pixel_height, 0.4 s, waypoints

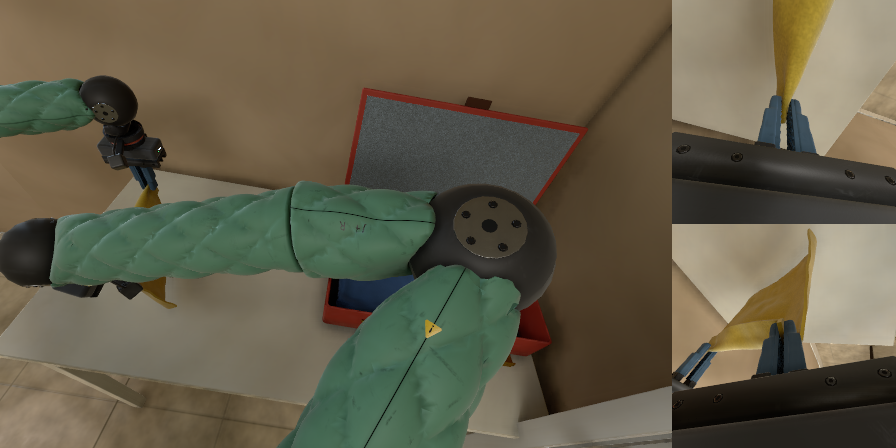R -349 542 315, -13 88 47, -27 42 -87, 3. L -383 548 540, 0 100 0, -100 0 0, 8. Base. Camera 799, 9 76 64, 99 -12 0

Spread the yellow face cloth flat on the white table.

R086247289500505500497 L127168284500506500497 B500500500
